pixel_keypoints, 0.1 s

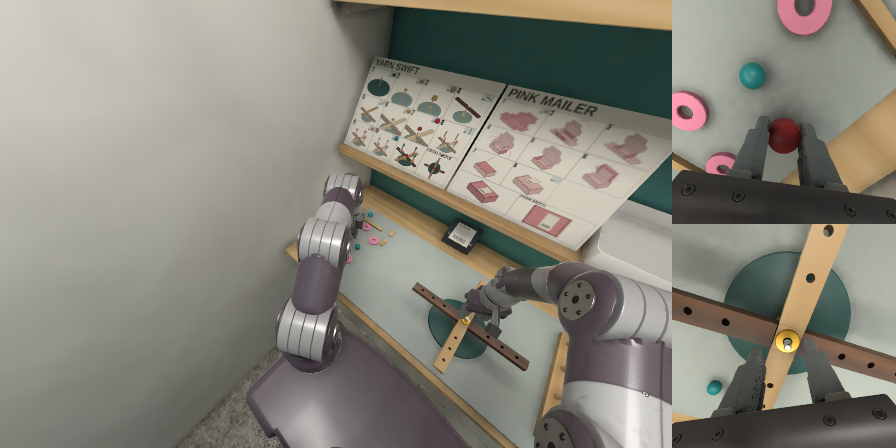R 417 282 691, 1 65 76, -97 -18 17, 42. L 65 45 988, 0 65 76, -98 -15 12, 32. Base. Camera 813, 0 -66 -75

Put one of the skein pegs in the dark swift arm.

R670617465658641473636631477 L522490465516517466524519470 B500500500
